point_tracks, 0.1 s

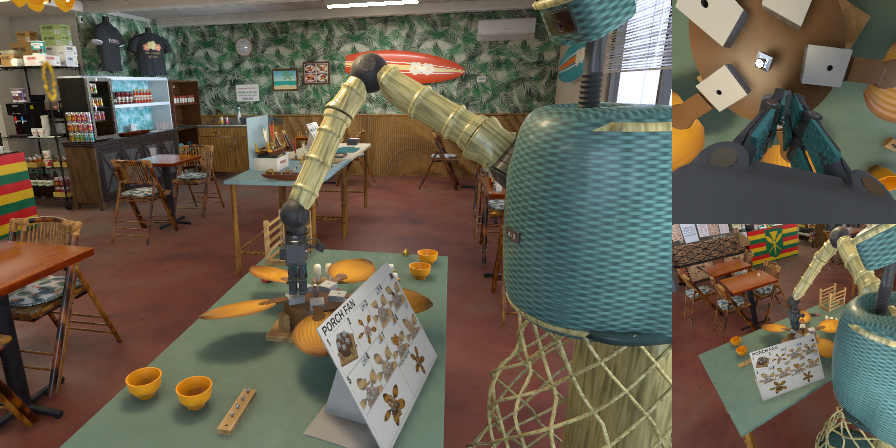R -115 194 1470, 2 96 27, -10 28 -96, 9. Base. Camera 1491, -2 -96 -27
0: (295.6, 249.4, 1.437)
1: (298.1, 284.8, 1.484)
2: (296.4, 288.7, 1.456)
base: (0.000, 0.000, 0.000)

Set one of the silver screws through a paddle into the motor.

0: (295.4, 252.0, 1.438)
1: (297.7, 287.9, 1.481)
2: (296.5, 290.6, 1.462)
